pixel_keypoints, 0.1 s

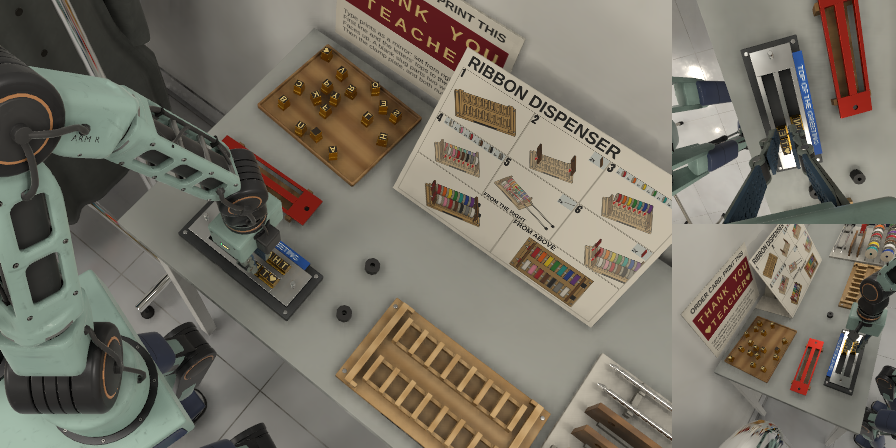R -133 55 1124, -3 38 92, 61 -73 32, 18. Camera 1129, 3 -39 -92

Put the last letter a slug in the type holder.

R425474502424533501438502503
